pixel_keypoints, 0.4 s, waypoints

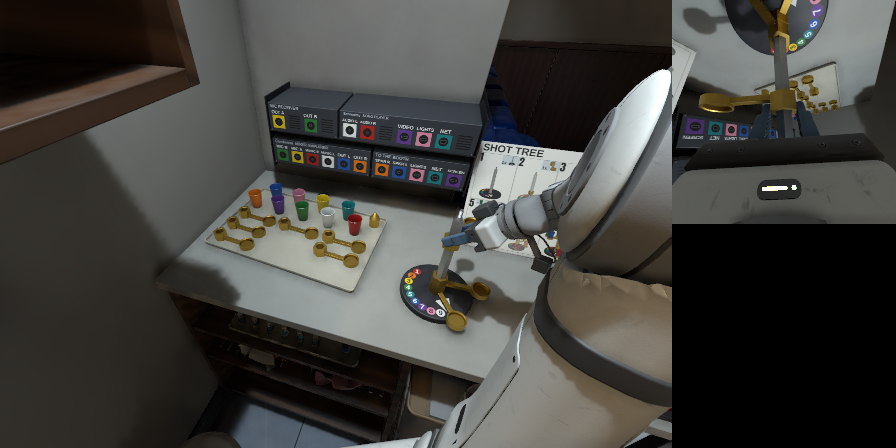R 251 27 643, -47 25 85, -73 43 -53, 33. Base. Head -6 39. Camera 621, 0 -77 -63

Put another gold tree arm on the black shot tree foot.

R654544590609554563605560591 B500500500
